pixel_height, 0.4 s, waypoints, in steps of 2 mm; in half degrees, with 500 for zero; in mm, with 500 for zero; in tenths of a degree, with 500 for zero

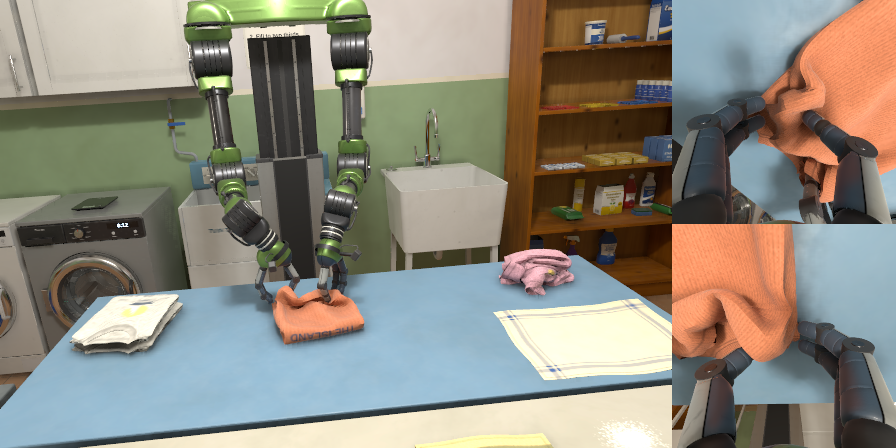R -188 565 1161, 0 100 0, -99 0 -15, 30, tips 0 -24 145, 12 23 147, -12 23 146. L -43 566 1163, 0 100 0, -45 0 -89, 40, tips 0 29 145, 12 -29 146, -12 -28 146. Base. Camera 1458, -2 31 95, 100 6 0

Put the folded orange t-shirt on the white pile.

R270278452499539500500t500500500i500500500m500500500 L334273452500500500501i500500500m500500500 B500500500
